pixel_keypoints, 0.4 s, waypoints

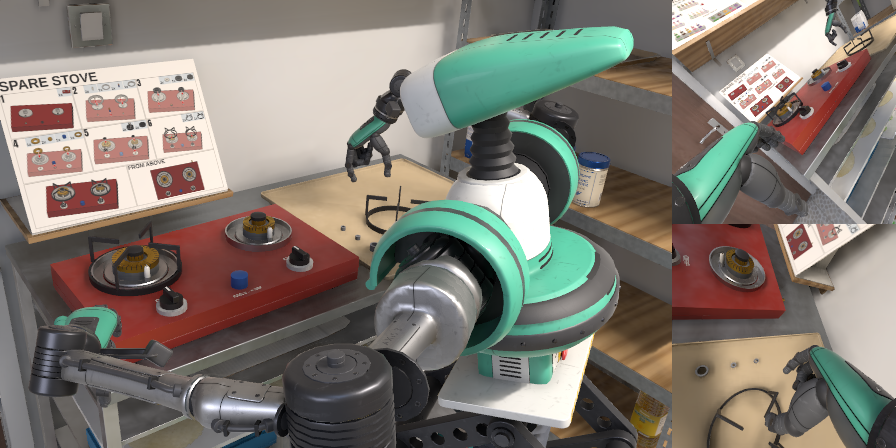R 79 -115 1583, 19 89 41, -97 12 20, 42, tips 15 8 124, 15 86 126, 6 43 74, -10 40 66, -21 39 60. L -315 192 946, -11 65 75, 11 76 -64, 90, tips 15 6 125, 21 -99 126, 4 -99 125, -12 -100 122, -28 -99 104. Base. Camera 729, 5 -89 -44

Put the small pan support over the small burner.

R528365520551434519529439519t500500500i500500500m500500499l500500500 L260634500t500500500i500500500m500500500r500500500l500499500 B500500500
